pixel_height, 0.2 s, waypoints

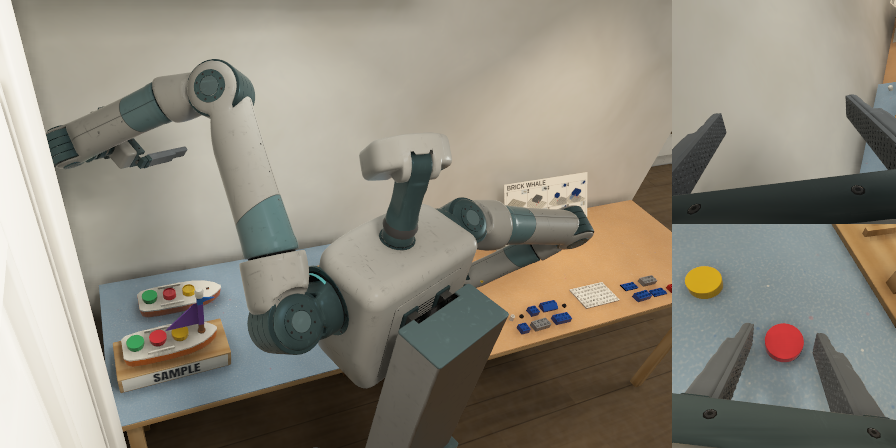R 319 1281 1151, -73 68 3, 4 0 100, 64. L -336 677 1122, 49 28 83, 72 41 -56, 128. Camera 1317, 7 63 77, 99 -11 0

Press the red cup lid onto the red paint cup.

R384314020 L161130640
